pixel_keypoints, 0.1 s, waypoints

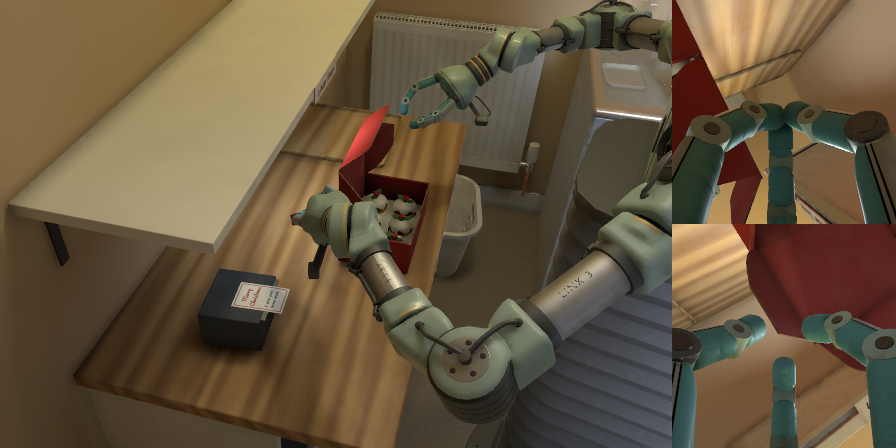R 162 -223 1344, -81 57 13, -35 -29 -89, 29, tips 0 -23 146, 20 11 146, -19 11 146. L -38 -22 1144, -28 -13 95, -95 20 -25, 1, tips 0 8 145, 5 -5 145, -8 -7 145. Base. Camera 886, 1 -77 -64

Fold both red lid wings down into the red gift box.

R609293516564346507562336509t500500500i500500500m500501500 L496494500473482500483480499t500498500i495502498m505502498 B500500500
